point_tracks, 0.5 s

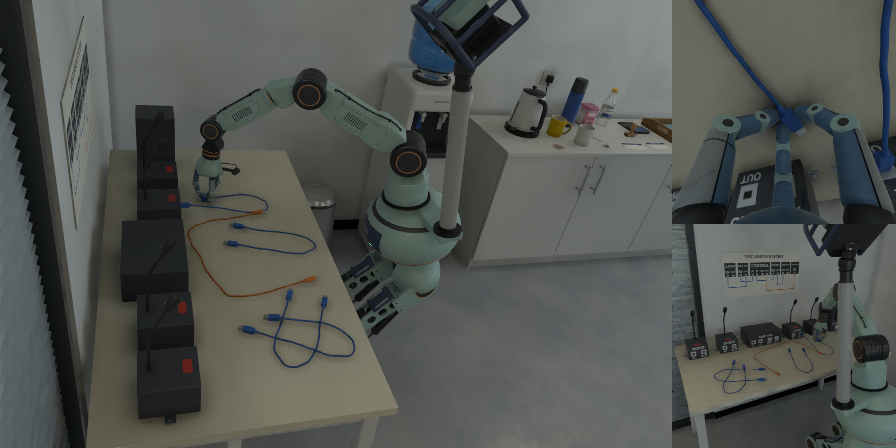R -447 -98 1985, -22 84 49, -52 33 -79, 15, tips 0 -15 145, 19 10 146, -9 4 146. Base. Camera 1821, 14 -83 -54
0: (208.8, 163.4, 1.926)
1: (208.6, 193.1, 1.999)
2: (201.4, 196.0, 1.971)
3: (0.000, -0.015, 0.145)
4: (0.019, 0.010, 0.146)
5: (-0.009, 0.004, 0.146)
base: (0.000, 0.000, 0.000)

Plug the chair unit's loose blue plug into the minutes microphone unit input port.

0: (208.8, 162.6, 1.924)
1: (207.0, 193.0, 1.990)
2: (202.9, 194.7, 1.975)
3: (0.000, -0.003, 0.139)
4: (0.000, -0.002, 0.136)
5: (0.007, -0.002, 0.136)
